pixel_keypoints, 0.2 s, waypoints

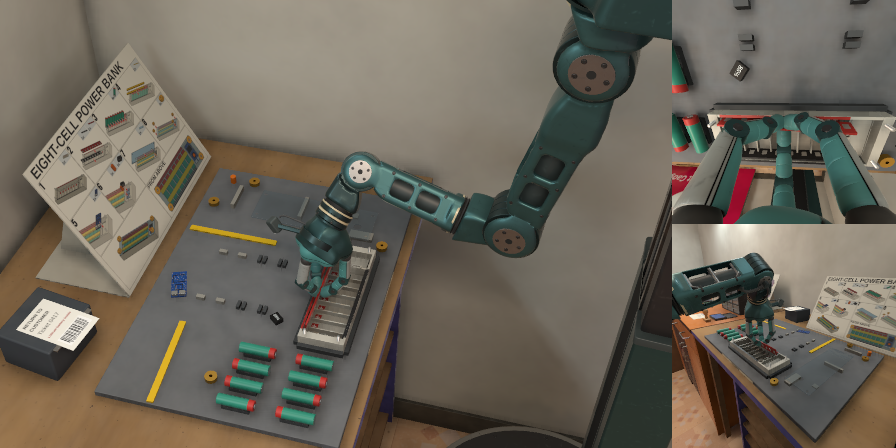R -31 114 1654, -11 75 65, 71 -40 57, 0, tips 0 -7 151, 6 3 151, -9 5 152. Base. Camera 1267, 0 -73 -68

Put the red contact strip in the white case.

R488519500477597500486590500t500506496i489494492m514492491 B500500500
